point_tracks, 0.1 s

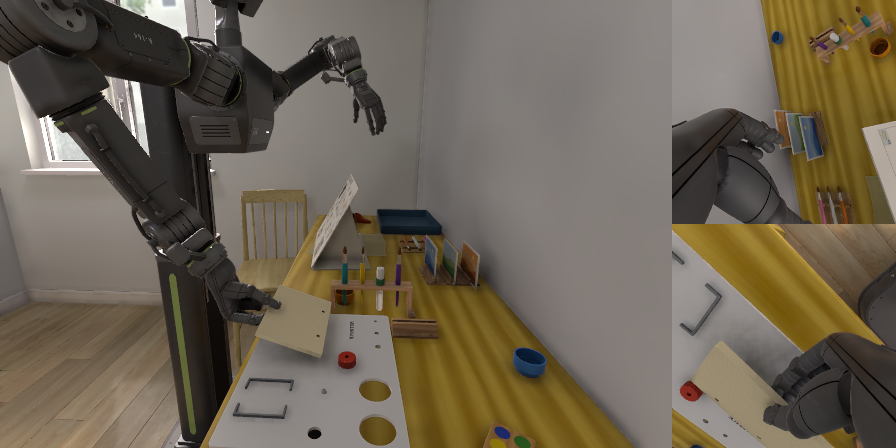R -100 136 533, 98 21 0, -21 94 26, 2, tips 13 32 105, 19 47 105, 5 46 106, -8 36 47, -19 35 43. L 84 -289 973, 9 73 67, -52 -54 66, 81, tips 13 10 103, 18 -89 104, 3 -90 105, -11 -90 102, -24 -88 86. Base. Camera 406, 0 -97 -25
0: (199.6, 291.9, 0.533)
1: (273.7, 302.0, 0.530)
2: (271.5, 314.0, 0.535)
3: (0.013, 0.032, 0.105)
4: (0.019, 0.047, 0.105)
5: (0.005, 0.046, 0.106)
6: (-0.008, 0.036, 0.047)
7: (-0.019, 0.035, 0.043)
10: (362.3, 82.9, 0.892)
11: (354.2, 118.8, 1.006)
12: (374.0, 130.7, 0.940)
13: (0.013, 0.010, 0.103)
14: (0.018, -0.089, 0.104)
15: (0.003, -0.090, 0.105)
16: (-0.011, -0.090, 0.102)
17: (-0.024, -0.088, 0.086)
base: (0.000, 0.000, 0.000)

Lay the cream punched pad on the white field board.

0: (199.7, 293.8, 0.536)
1: (273.3, 303.4, 0.532)
2: (271.4, 314.6, 0.537)
3: (0.014, 0.047, 0.099)
4: (0.018, 0.039, 0.102)
5: (0.005, 0.038, 0.102)
7: (-0.018, 0.034, 0.043)
10: (362.3, 82.9, 0.892)
11: (354.3, 118.8, 1.006)
12: (374.0, 130.7, 0.940)
